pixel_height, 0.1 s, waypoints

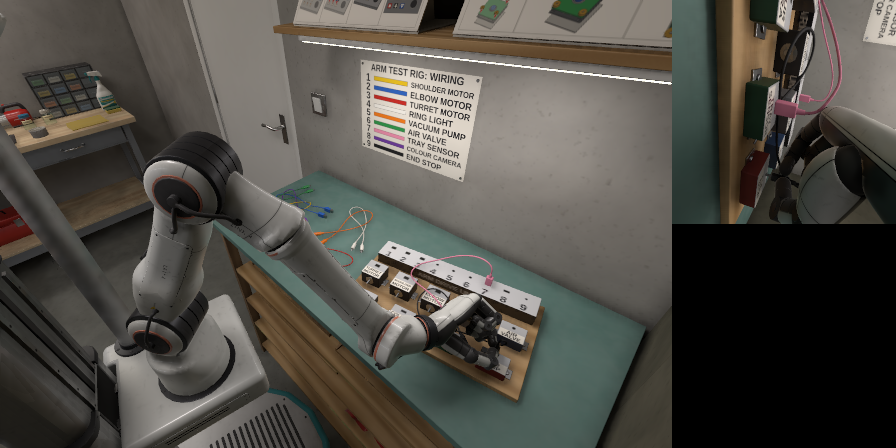R 303 665 405, 83 47 -31, 36 -3 93, 0, tips 23 53 156, 27 78 158, 10 64 90, -14 61 80, -31 59 73. Base. Camera 731, -4 60 80, 100 7 0

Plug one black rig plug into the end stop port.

R498349065500500500500t505523487i504478486m500500500r500500500l500500500 B500500500
